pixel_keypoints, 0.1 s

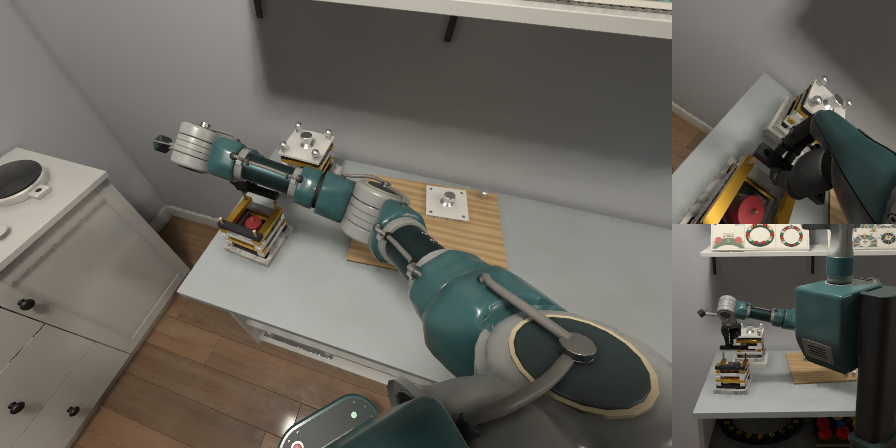R -220 -99 696, 0 58 81, 29 -78 56, 13, tips 16 33 124, 21 61 126, 3 59 125, -10 40 66, -21 39 60. Base. Head -26 54. Camera 672, 0 -59 -81

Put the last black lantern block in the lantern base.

R399390519410450522414442512t501518494i499491497m501492497r500500500l500500500 B500500500
